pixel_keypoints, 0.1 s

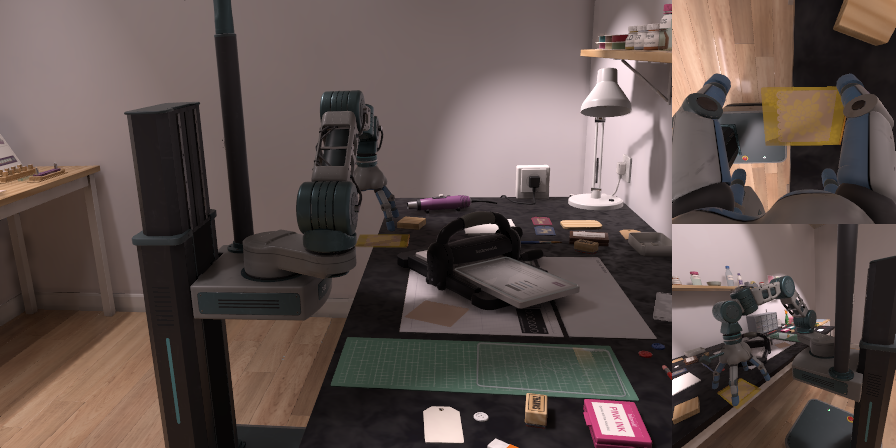R 95 -12 1768, 6 96 27, 57 19 -80, 160, tips 0 -97 155, 97 0 155, 0 97 155, -97 0 155. Base. Camera 534, -5 -96 -27

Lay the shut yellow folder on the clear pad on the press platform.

R517436505502488505539506505t500499500i501500499m500501499r499500499 B500500500
